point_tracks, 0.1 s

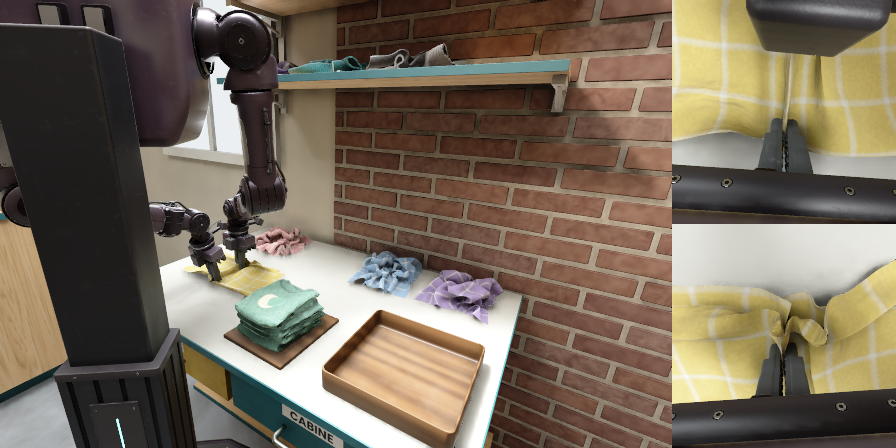R -325 147 1165, -2 95 32, 83 20 -52, 3. L -381 171 1086, 12 85 51, 83 19 -53, 3. Base. Camera 530, 1 -95 -32
0: (237.5, 233.0, 1.127)
1: (237.6, 265.1, 1.171)
2: (242.1, 266.8, 1.159)
10: (203.3, 245.8, 1.025)
11: (217.7, 277.6, 1.080)
12: (213.1, 275.7, 1.092)
base: (0.000, 0.000, 0.000)

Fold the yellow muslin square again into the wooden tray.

0: (237.3, 228.4, 1.123)
1: (237.7, 260.8, 1.167)
2: (242.3, 262.5, 1.155)
10: (202.0, 241.5, 1.019)
11: (216.6, 273.8, 1.074)
12: (211.8, 271.8, 1.086)
